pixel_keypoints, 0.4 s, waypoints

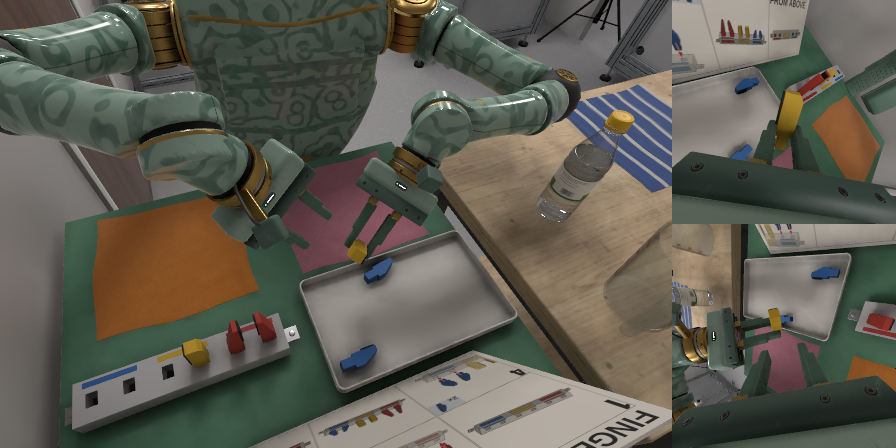R -34 2 498, 49 37 79, -61 79 0, 38. L 36 32 571, -53 83 17, -84 -54 -2, 21. Base. Camera 595, 4 -61 -80

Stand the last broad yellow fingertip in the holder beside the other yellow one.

R413441500487475500460527500 L548417527496507498505518483 B500500500
